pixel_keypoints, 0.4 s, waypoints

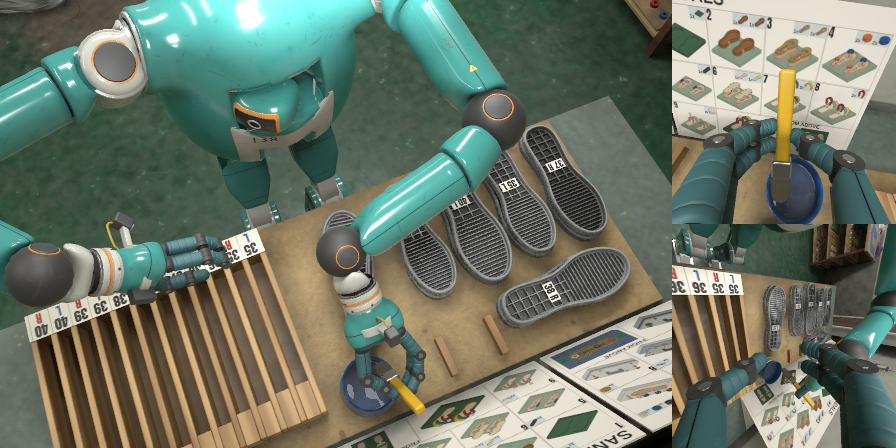R -182 61 855, 67 1 74, 63 -53 -56, 36, tips 0 -27 146, 12 26 147, -12 26 147. L 97 246 905, 38 88 27, -88 44 -20, 10, tips 0 13 145, 12 -13 146, -12 -14 146. Base. Camera 1118, -2 -38 -93

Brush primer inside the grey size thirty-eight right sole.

R297568500365574498382548501t500500500i500500500m500500500 L593606502622687528630673529t500477489i500518492m500517493 B500500500
